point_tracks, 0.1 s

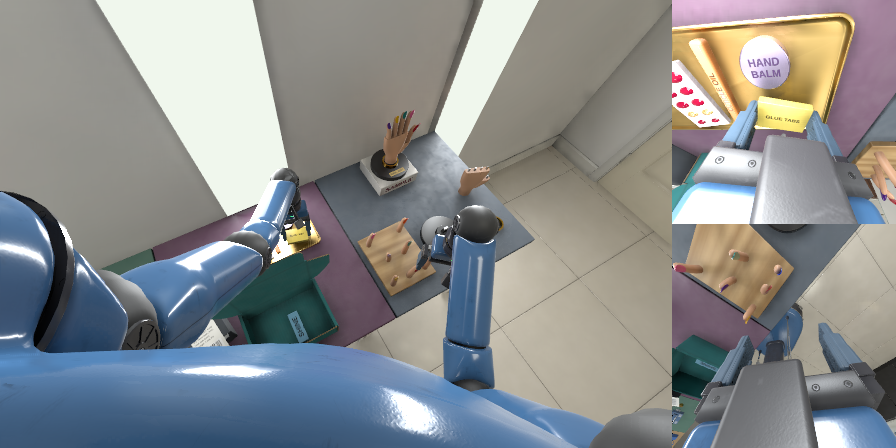R 263 110 775, 0 48 88, 97 20 -11, 94. L -131 30 1021, 5 67 74, 97 -20 11, 69. Base. Camera 942, 0 -48 -88
0: (455.8, 246.9, 0.670)
1: (416.7, 261.9, 0.781)
2: (462.5, 271.6, 0.768)
10: (289.8, 206.6, 0.931)
11: (308.9, 229.5, 1.025)
12: (282.2, 234.9, 1.016)
base: (0.000, 0.000, 0.000)

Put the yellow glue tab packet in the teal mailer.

0: (455.9, 247.1, 0.669)
1: (416.8, 262.0, 0.780)
2: (462.6, 271.8, 0.768)
10: (290.7, 192.9, 0.908)
11: (310.1, 218.7, 0.999)
12: (283.3, 223.2, 0.992)
